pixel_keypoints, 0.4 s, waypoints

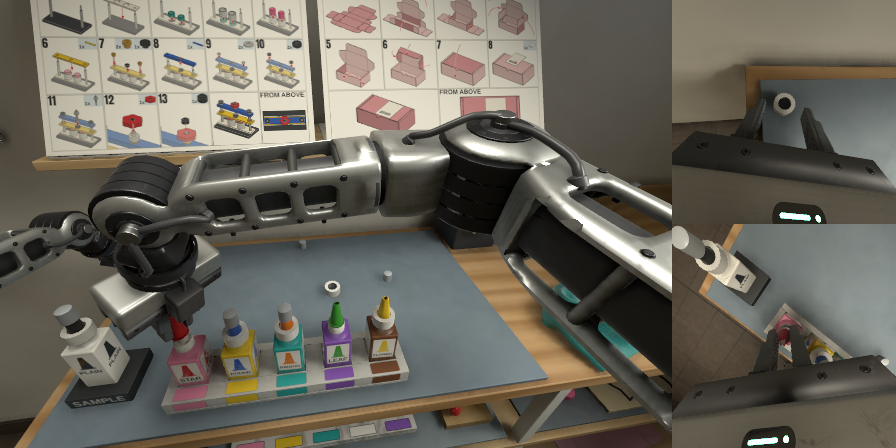R -213 132 364, -26 72 64, 53 -44 72, 17. L -429 70 648, 8 28 96, 99 7 -10, 50. Base. Camera 451, 0 -85 -53

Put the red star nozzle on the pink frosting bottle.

R332576528331668528354643517 L284530533 B500500500
